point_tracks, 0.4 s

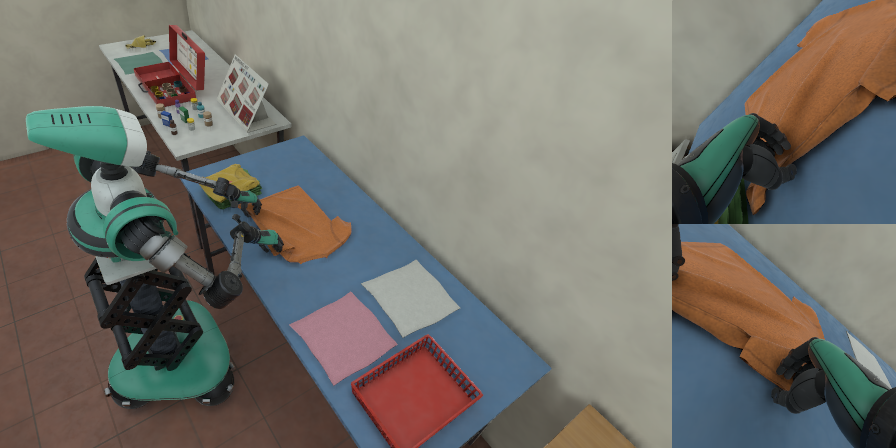R -277 102 1834, 3 65 76, 85 -42 32, 20, tips 15 28 125, 21 63 126, 4 64 126, -13 65 122, -28 67 110. L -384 -49 1976, -1 68 73, -88 34 -32, 23, tips 14 -27 125, 21 -65 125, 4 -65 125, -13 -66 121, -28 -68 109. Base. Camera 1395, 7 -71 -70
0: (265.6, 228.8, 1.743)
1: (265.7, 249.0, 1.827)
2: (274.2, 244.9, 1.840)
3: (0.015, 0.028, 0.125)
4: (0.021, 0.063, 0.126)
5: (0.004, 0.064, 0.126)
6: (-0.013, 0.065, 0.122)
7: (-0.028, 0.067, 0.110)
10: (247.6, 193.2, 1.889)
11: (246.9, 213.9, 1.969)
12: (255.7, 210.8, 1.983)
13: (0.014, -0.027, 0.125)
14: (0.021, -0.065, 0.125)
15: (0.004, -0.065, 0.125)
16: (-0.013, -0.066, 0.121)
17: (-0.028, -0.068, 0.109)
base: (0.000, 0.000, 0.000)

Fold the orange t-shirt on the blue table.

0: (266.3, 228.6, 1.745)
1: (268.4, 247.9, 1.832)
2: (273.1, 245.6, 1.839)
3: (0.015, 0.036, 0.125)
4: (0.021, 0.050, 0.125)
5: (0.004, 0.054, 0.125)
6: (-0.013, 0.057, 0.122)
7: (-0.028, 0.057, 0.110)
10: (248.7, 193.2, 1.893)
11: (249.6, 213.3, 1.976)
12: (255.1, 211.3, 1.985)
13: (0.015, -0.036, 0.125)
14: (0.021, -0.056, 0.126)
15: (0.004, -0.057, 0.125)
16: (-0.013, -0.058, 0.121)
17: (-0.028, -0.060, 0.109)
